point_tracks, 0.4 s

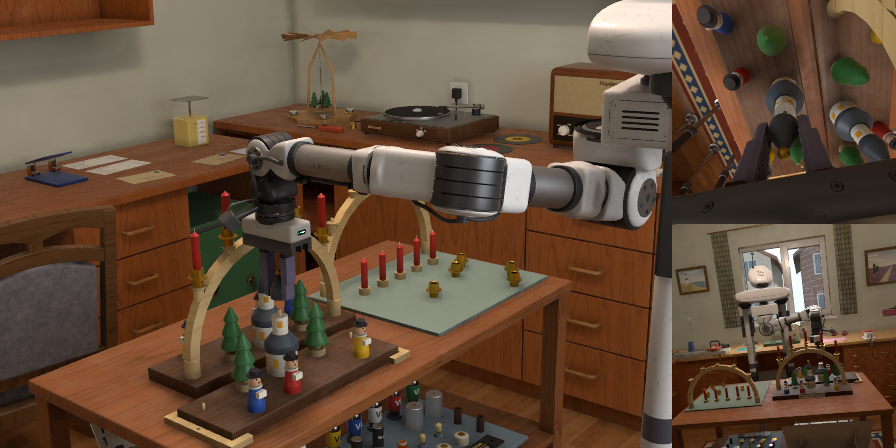R -92 107 1568, 3 96 28, -75 -16 64, 28. Base. Camera 706, -3 -96 -28
0: (274.5, 217.5, 1.535)
1: (289.0, 291.7, 1.553)
2: (267.7, 285.6, 1.584)
base: (0.000, 0.000, 0.000)

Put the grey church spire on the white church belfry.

0: (274.0, 224.7, 1.538)
1: (282.2, 296.8, 1.565)
2: (273.4, 294.3, 1.578)
